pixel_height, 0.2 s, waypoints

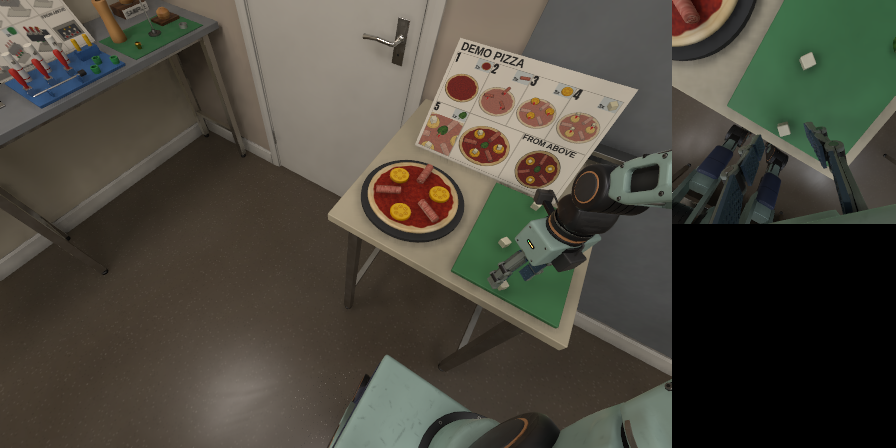R 374 603 269, -1 100 -1, 97 1 24, 66. Base. Camera 673, 0 83 55, 100 0 0

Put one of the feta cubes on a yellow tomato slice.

R509277057500500500469
